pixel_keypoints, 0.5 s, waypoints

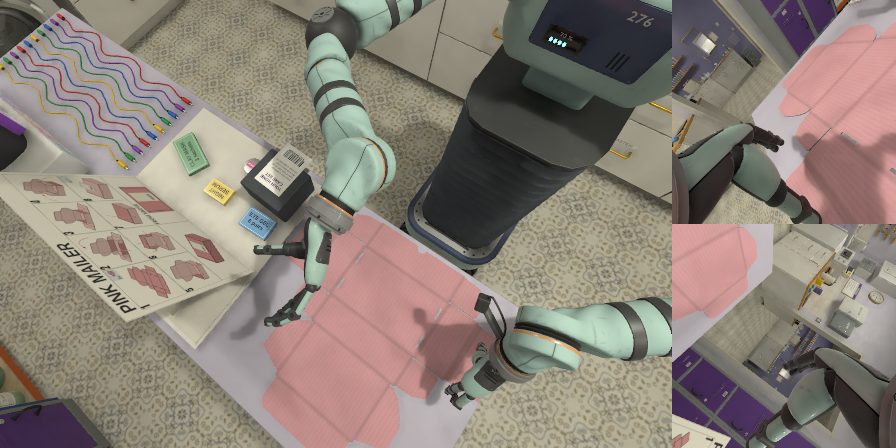R -94 82 461, -89 36 27, 28 91 -31, 81, tips 13 -10 103, 18 89 104, 3 90 105. L 233 262 599, 15 25 96, 59 -80 11, 81, tips 13 10 103, 18 -89 104, 3 -90 105. Base. Camera 1591, -9 -33 -94

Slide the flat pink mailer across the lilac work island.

R458531725465515837443585855t500500500i500500500m500500500 L647736501 B500500500
